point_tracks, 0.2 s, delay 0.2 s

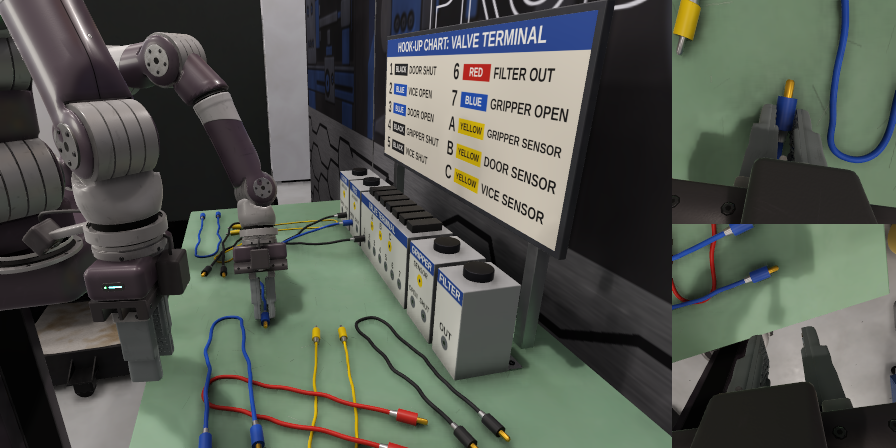R -190 137 449, 1 94 35, 7 35 -93, 30. L -130 160 793, 9 99 -6, -99 8 -14, 14. Base. Camera 448, -1 -94 -35
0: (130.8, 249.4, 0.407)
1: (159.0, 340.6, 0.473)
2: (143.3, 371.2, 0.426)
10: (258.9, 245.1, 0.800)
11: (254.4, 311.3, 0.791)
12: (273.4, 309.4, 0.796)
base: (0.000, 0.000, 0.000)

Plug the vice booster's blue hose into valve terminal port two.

0: (131.0, 248.9, 0.407)
1: (159.1, 340.1, 0.473)
2: (143.3, 370.7, 0.426)
10: (261.4, 205.0, 0.796)
11: (266.6, 270.5, 0.788)
12: (277.3, 268.5, 0.795)
